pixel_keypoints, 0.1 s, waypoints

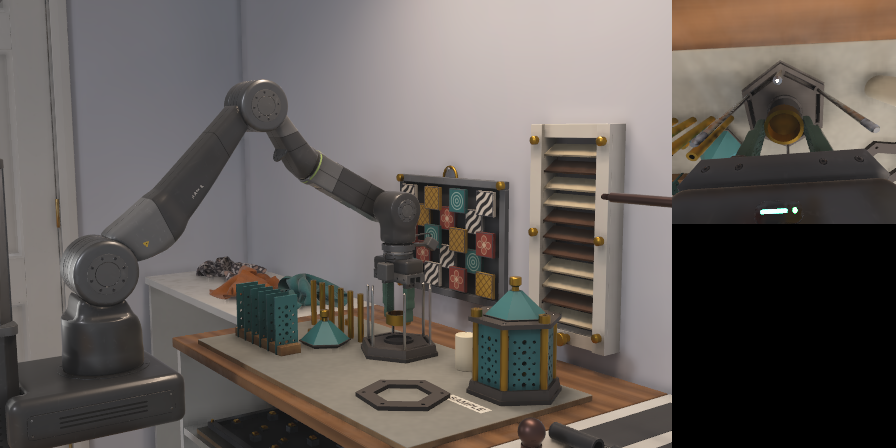R 133 193 1771, 2 99 12, 58 9 -81, 53. Base. Camera 1325, -1 -99 -12

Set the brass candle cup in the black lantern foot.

R561551500551631498570637502 B500500500
